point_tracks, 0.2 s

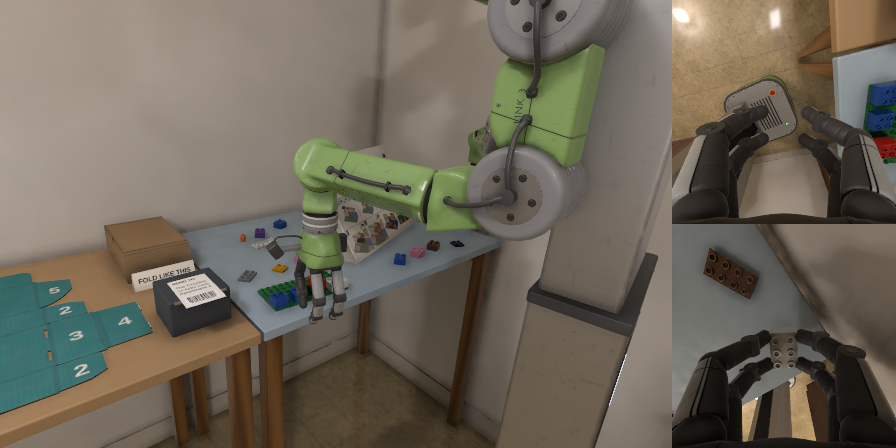R 444 -18 1307, -4 94 34, 100 2 6, 25, tips 18 -21 145, 18 20 146, -18 21 146, -18 -20 146. L -32 148 711, -4 94 34, -40 -32 86, 36, tips 19 26 147, 18 -26 146, -18 -26 146, -18 26 147. Base. Camera 467, 3 -94 -34
0: (475.6, 182.0, 1.266)
1: (463.2, 217.5, 1.305)
2: (476.6, 217.7, 1.308)
3: (0.018, -0.021, 0.145)
4: (0.018, 0.020, 0.146)
5: (-0.018, 0.021, 0.146)
6: (-0.018, -0.020, 0.146)
10: (318.5, 244.0, 0.671)
11: (311.6, 298.3, 0.735)
12: (322.8, 314.0, 0.687)
13: (0.019, 0.026, 0.147)
14: (0.018, -0.026, 0.146)
15: (-0.018, -0.026, 0.146)
16: (-0.018, 0.026, 0.147)
base: (0.000, 0.000, 0.000)

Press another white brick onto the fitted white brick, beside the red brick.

0: (473.0, 182.0, 1.262)
1: (463.1, 217.6, 1.301)
2: (472.1, 217.7, 1.303)
3: (0.018, 0.006, 0.132)
4: (0.018, -0.018, 0.124)
5: (-0.018, -0.017, 0.125)
6: (-0.018, 0.019, 0.124)
10: (318.5, 244.1, 0.670)
11: (311.6, 298.3, 0.735)
12: (322.8, 314.1, 0.687)
15: (-0.018, -0.026, 0.147)
